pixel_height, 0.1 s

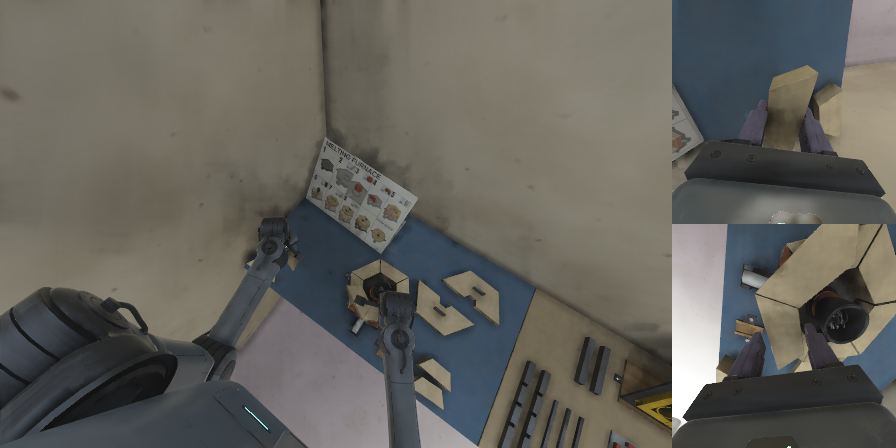R 150 870 77, 0 100 0, 10 0 100, 57. L -176 882 293, 0 100 1, -80 0 -60, 45. Base. Camera 1018, 0 91 41, 100 0 0

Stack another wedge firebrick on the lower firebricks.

R387316165500505500500 L300251179499530499488 B500500500
